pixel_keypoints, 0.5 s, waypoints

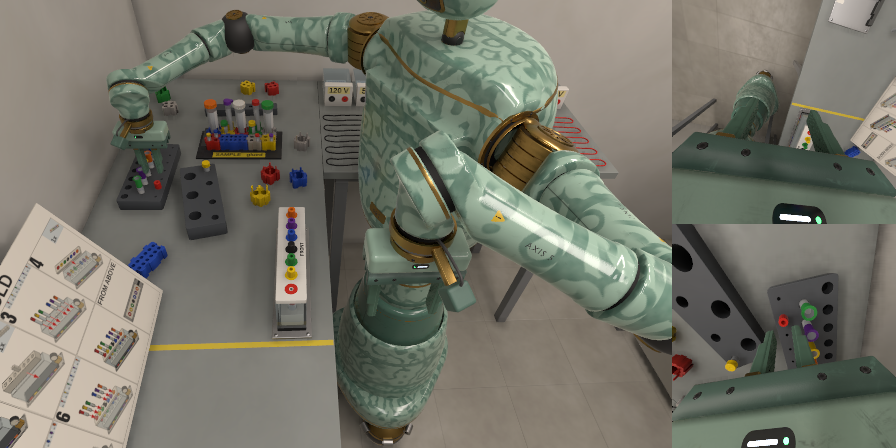R -452 -140 1097, -4 70 72, -100 2 -8, 23. L 85 103 573, -4 69 72, -100 2 -8, 68. Base. Camera 805, 5 -70 -72

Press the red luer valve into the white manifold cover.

R310378531331435528313435528 L581525500 B500500500
